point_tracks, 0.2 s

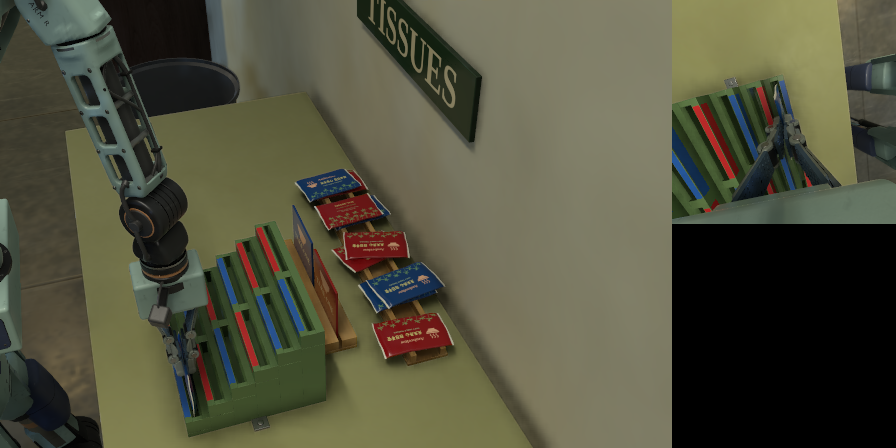R -228 205 1187, 3 80 60, -95 21 -24, 3. Base. Camera 971, -1 -79 -61
0: (171.3, 300.2, 1.115)
1: (190.7, 357.8, 1.189)
2: (175.7, 361.6, 1.184)
base: (0.000, 0.000, 0.000)

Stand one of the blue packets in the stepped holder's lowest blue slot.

0: (171.0, 308.4, 1.114)
1: (192.2, 362.9, 1.192)
2: (176.1, 366.8, 1.187)
